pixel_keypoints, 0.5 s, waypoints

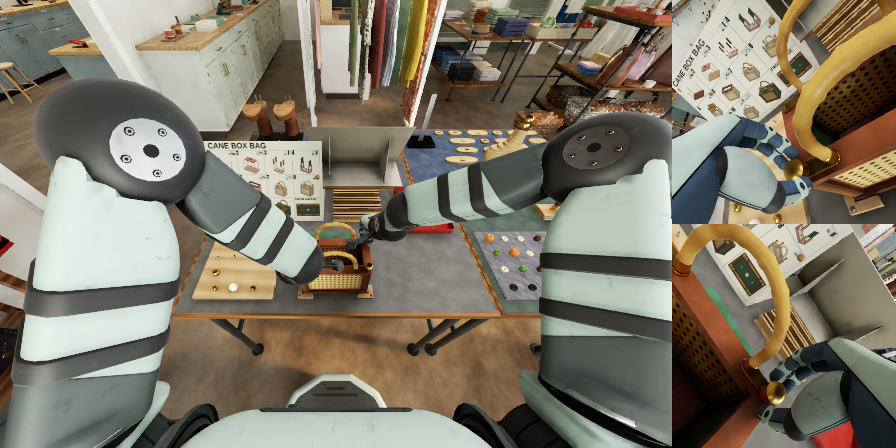R 89 44 656, 1 65 76, -16 -75 64, 22, tips 12 23 104, 21 58 105, 4 56 104, -8 34 50. L -94 113 598, 0 64 77, 33 72 -61, 20, tips 15 -24 104, 20 -56 105, 5 -56 105, -9 -34 50. Base. Head 0 50. Camera 680, 0 -64 -77

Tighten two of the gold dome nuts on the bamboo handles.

R535479500532524513527518489t502514496i498491498m501495499r500500504 L459522500467565514463557489t499487496i499506499m500507498r500500504 B500500500 E501500
